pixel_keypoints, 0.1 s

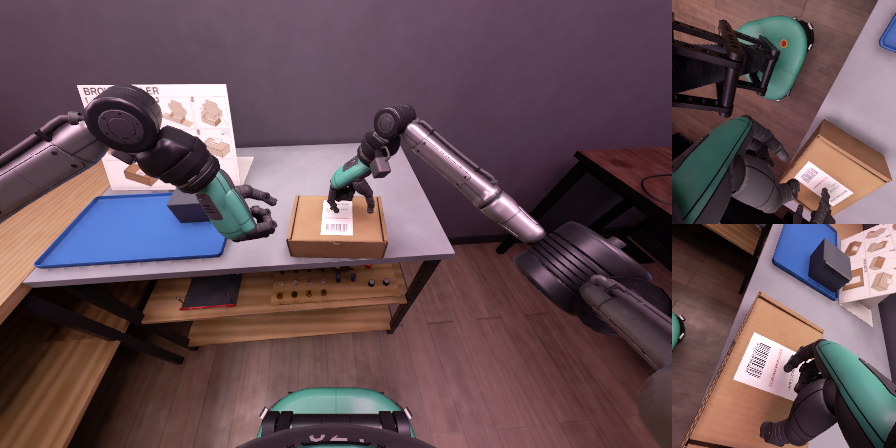R 40 -37 545, 21 68 71, -95 -2 30, 46, tips 15 5 124, 15 89 125, 6 43 74, -10 40 66, -21 39 59. L -120 -19 408, 52 -8 85, 1 -100 -10, 14, tips 15 -26 124, 15 -68 125, 6 -44 74, -10 -40 66, -21 -39 59. Base. Head 0 41. Camera 1285, 0 -66 -75

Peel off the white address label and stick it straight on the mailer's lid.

R506418485531481485501481490t500500500i500500501m500500499r500500500l500500500 L367488500434467499434499500t500501500i500500500m500500500r500500500l500501499 B500500500 E500500
